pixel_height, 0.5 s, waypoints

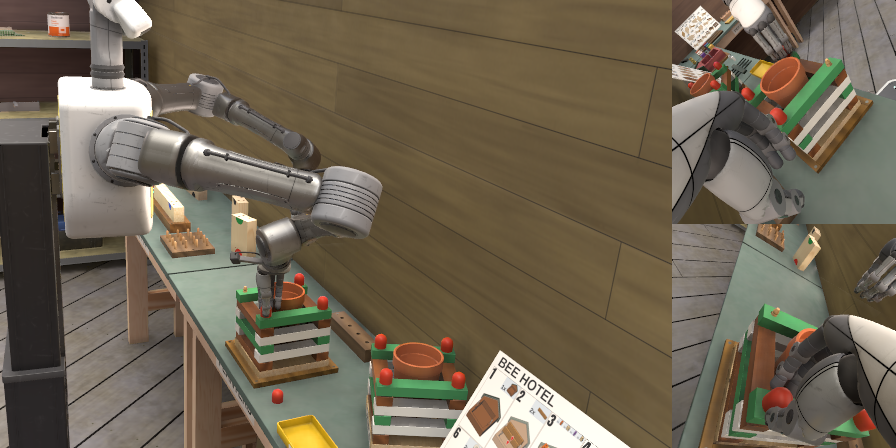R -112 740 1529, 0 100 0, -9 0 100, 18, tips 16 33 134, 25 66 135, 6 67 135, -11 61 131. L -60 693 1866, 0 100 0, -9 0 100, 31, tips 15 -27 134, 25 -74 135, 7 -74 136, -12 -74 132. Camera 926, 2 33 94, 100 -7 0

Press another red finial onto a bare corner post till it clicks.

R265311173500500500484t505539482i497478490m500488494r500500500 L296237234t500501500r500501500
